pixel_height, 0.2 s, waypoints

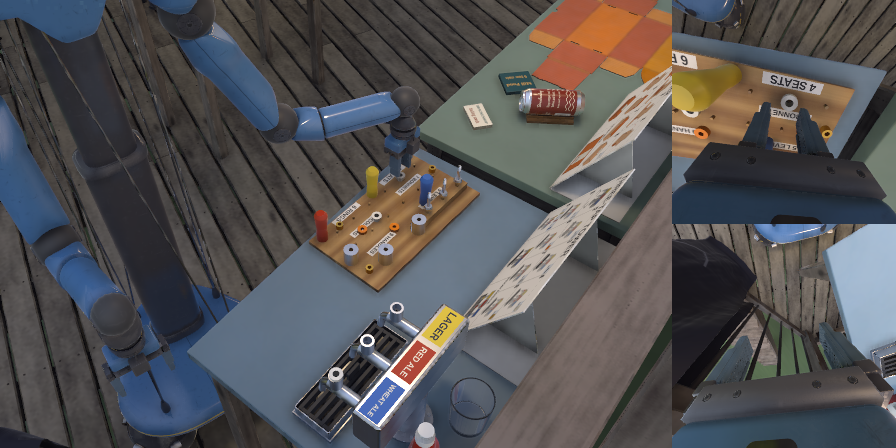R -425 1192 637, 0 100 0, 84 0 54, 94. L 132 1272 1297, -1 100 -1, 66 1 75, 38. Base. Camera 1341, -3 76 65, 100 4 0

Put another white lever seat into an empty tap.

R144374150 L400164068501500499500 B500500500
